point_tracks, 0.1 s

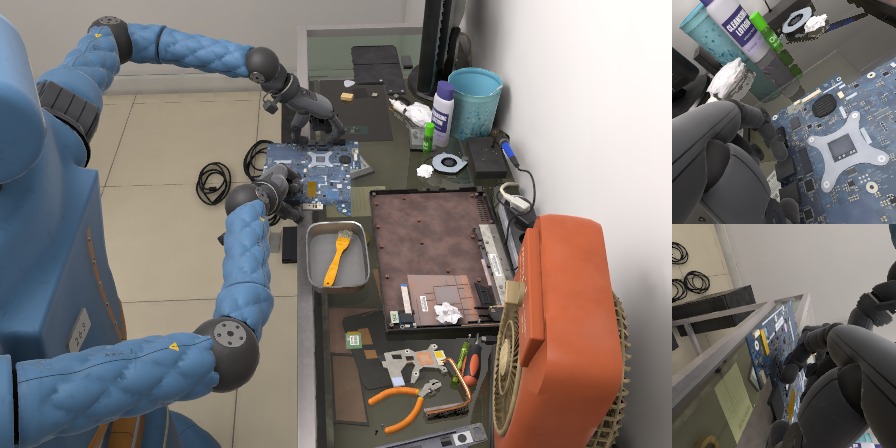R -79 -44 1209, 56 32 76, -27 -80 53, 20, tips 16 21 108, 26 72 109, 6 44 75, -13 40 67. L -41 -181 1353, 1 71 70, -98 14 -13, 21, tips 16 -20 108, 26 -71 109, 6 -45 65, -13 -42 58. Camera 823, 0 -71 -70
0: (255.3, 178.4, 1.117)
1: (297.7, 209.0, 1.198)
2: (292.9, 193.2, 1.219)
3: (0.016, 0.021, 0.108)
4: (0.026, 0.072, 0.109)
5: (0.006, 0.044, 0.075)
6: (-0.013, 0.040, 0.067)
10: (314.9, 94.9, 1.269)
11: (307.4, 142.6, 1.350)
12: (325.8, 140.4, 1.355)
13: (0.016, -0.020, 0.108)
14: (0.026, -0.071, 0.109)
15: (0.006, -0.045, 0.065)
16: (-0.013, -0.042, 0.058)

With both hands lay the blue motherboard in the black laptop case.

0: (255.8, 179.1, 1.118)
1: (298.0, 209.8, 1.199)
2: (293.2, 193.9, 1.220)
3: (0.018, 0.021, 0.107)
4: (0.027, 0.072, 0.109)
10: (314.8, 95.8, 1.270)
11: (310.6, 142.9, 1.352)
12: (322.2, 141.6, 1.356)
13: (0.019, -0.039, 0.102)
14: (0.024, -0.052, 0.100)
15: (0.006, -0.045, 0.064)
16: (-0.013, -0.042, 0.057)
